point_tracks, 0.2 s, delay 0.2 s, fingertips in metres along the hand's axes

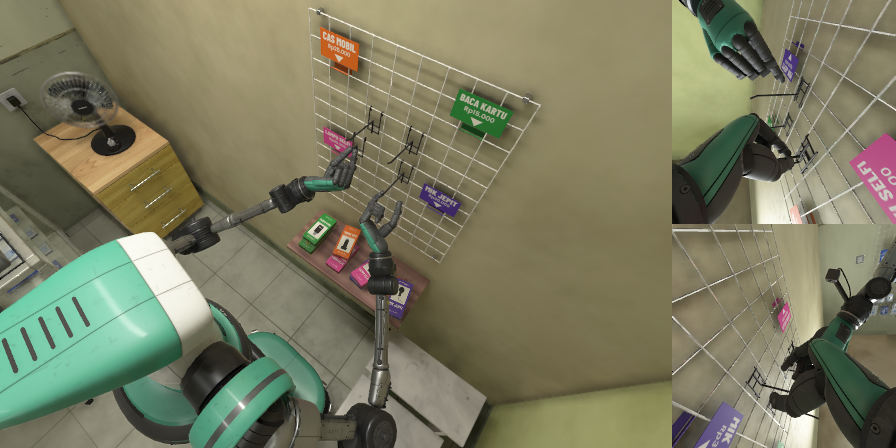R 139 -62 870, 48 -85 -20, -79 -52 32, 23, tips 15 21 125, 15 73 126, 6 44 74, -10 40 66, -21 39 60. L 39 -178 839, 49 -85 -20, -79 -53 32, 0, tips 15 -39 124, 16 -53 126, 6 -45 65, -10 -41 58, -21 -41 52. Base. Camera 1131, 1 -52 -85
0: (365.2, 238.1, 0.894)
1: (395.2, 203.5, 0.863)
2: (381.5, 195.3, 0.877)
3 thumb: (0.015, 0.021, 0.125)
4 index: (0.015, 0.073, 0.126)
5 middle: (0.006, 0.044, 0.074)
6 ring: (-0.010, 0.040, 0.066)
7 little: (-0.021, 0.039, 0.060)
10: (327.5, 193.5, 0.863)
11: (347.3, 150.3, 0.842)
12: (353.7, 154.0, 0.835)
13 thumb: (0.015, -0.039, 0.124)
14 index: (0.016, -0.053, 0.126)
15 middle: (0.006, -0.045, 0.065)
16 ring: (-0.010, -0.041, 0.058)
17 little: (-0.021, -0.041, 0.052)
base: (0.000, 0.000, 0.000)

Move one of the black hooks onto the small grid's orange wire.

0: (368.5, 230.5, 0.885)
1: (399.0, 195.3, 0.855)
2: (385.1, 187.2, 0.868)
5 middle: (0.006, 0.043, 0.075)
6 ring: (-0.010, 0.040, 0.065)
10: (311.4, 165.0, 0.817)
11: (332.4, 118.9, 0.797)
12: (339.0, 122.6, 0.791)
13 thumb: (0.016, -0.046, 0.122)
14 index: (0.018, -0.045, 0.123)
16 ring: (-0.011, -0.042, 0.057)
17 little: (-0.021, -0.041, 0.053)
